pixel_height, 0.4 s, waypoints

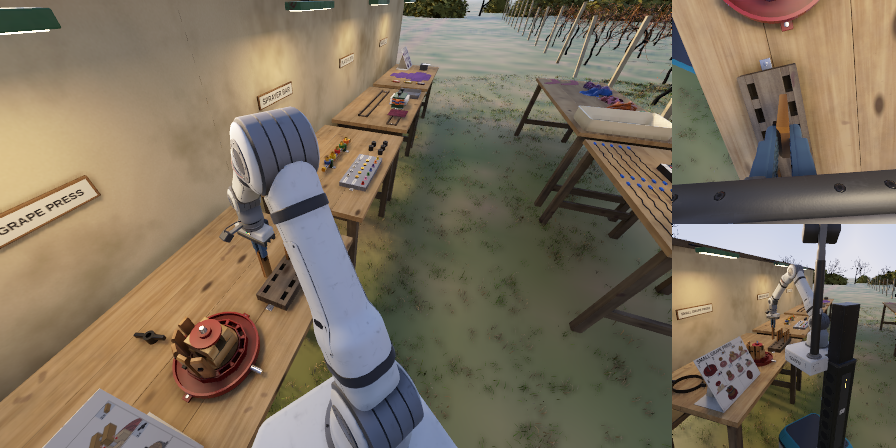R -241 615 550, 0 100 1, -87 0 50, 11. Base. Camera 844, 0 67 75, 100 0 0

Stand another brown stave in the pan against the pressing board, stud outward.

R227284275499525500489 B500500500
